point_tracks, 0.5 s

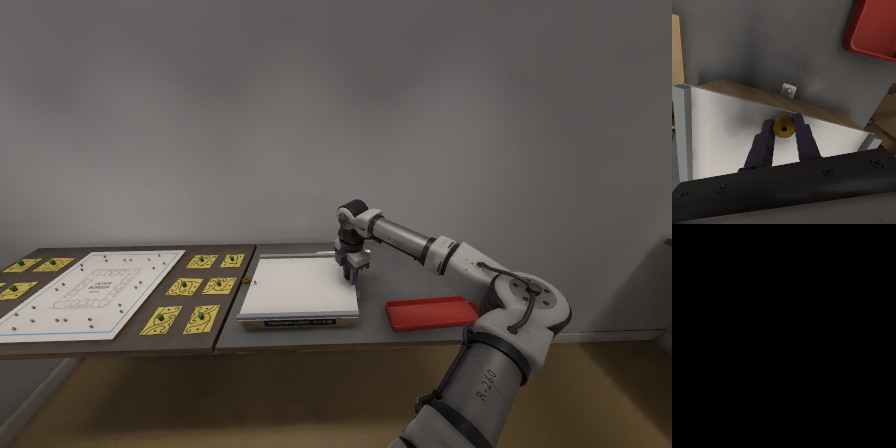R 43 164 689, 0 84 54, 51 46 -72, 25. Base. Camera 590, 0 -84 -54
0: (350.5, 245.6, 0.624)
1: (345.1, 271.9, 0.705)
2: (353.2, 281.1, 0.673)
base: (0.000, 0.000, 0.000)

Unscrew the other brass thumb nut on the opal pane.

0: (350.4, 245.7, 0.624)
1: (345.5, 277.0, 0.687)
2: (351.9, 276.0, 0.690)
